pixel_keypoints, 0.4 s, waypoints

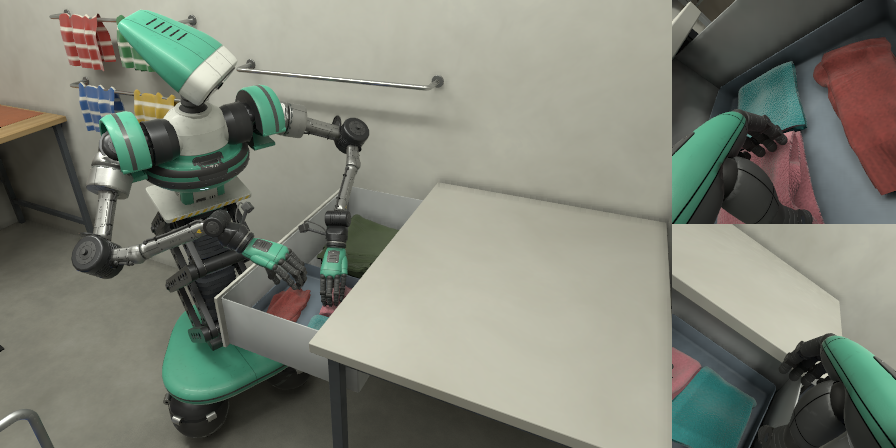R -116 136 1252, 33 80 50, 89 -9 -45, 60, tips 15 10 125, 21 84 126, 4 84 125, -12 85 121, -28 86 109. L -20 205 1500, 3 89 46, 15 -46 87, 75, tips 15 -2 124, 21 -92 125, 4 -92 125, -13 -93 122, -27 -90 109. Base. Camera 976, -4 -87 -50

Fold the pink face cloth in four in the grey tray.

R433524500438581501467579499t500499500i500500500m500500500r500500500l500500500 L491555505495592505490620505t500500500i500500500m500500500r500500500l499497498 B500500500
